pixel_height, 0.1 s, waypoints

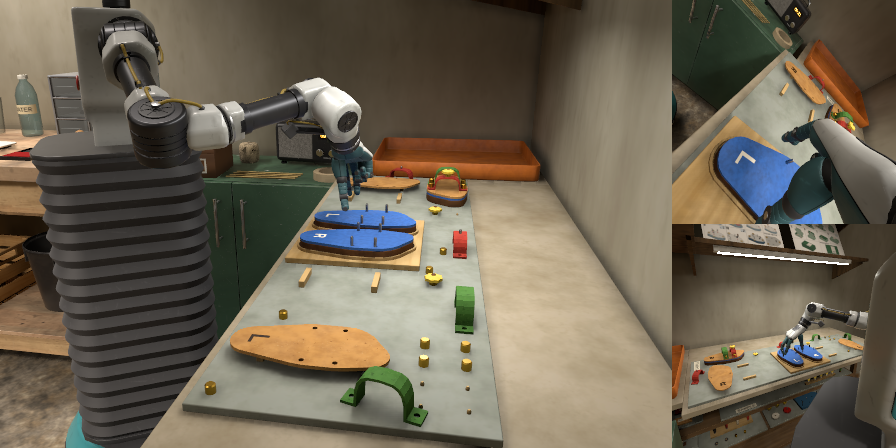R 25 339 1149, 11 99 -1, 17 -1 99, 96, tips 15 -12 123, 24 101 126, 6 106 125, -10 41 65, -22 40 58. Base. Camera 429, 0 33 94, 100 1 0

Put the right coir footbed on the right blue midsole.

R348195094500500500500t500500499i500504499m500499500r500500502l500500500 B500500500
